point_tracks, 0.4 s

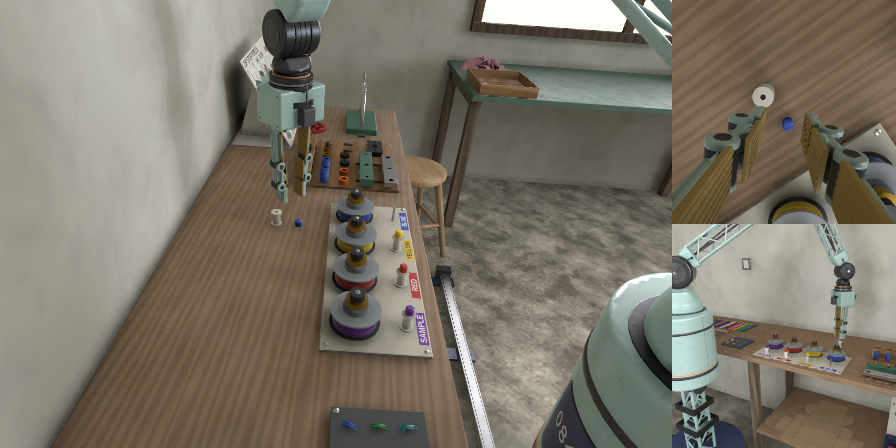R -104 -83 1055, -6 84 55, 73 -34 60, 40. Base. Camera 610, 6 -84 -55
0: (290.0, 138.4, 0.989)
1: (279.5, 190.8, 1.037)
2: (299.8, 183.3, 1.072)
base: (0.000, 0.000, 0.000)

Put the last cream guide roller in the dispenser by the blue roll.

0: (278.8, 144.2, 0.992)
1: (274.5, 198.3, 1.033)
2: (283.9, 186.5, 1.082)
